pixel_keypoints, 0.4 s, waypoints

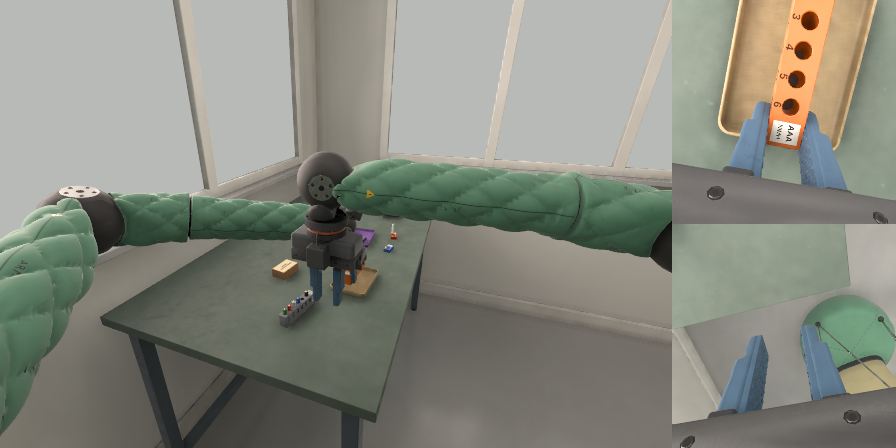R -15 126 553, 0 92 38, 93 15 -35, 28. L 37 156 911, 14 75 65, 91 15 -38, 23. Camera 540, 0 -92 -38

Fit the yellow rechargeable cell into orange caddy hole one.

R490513500479600500503609500 L506538502514581506509579497
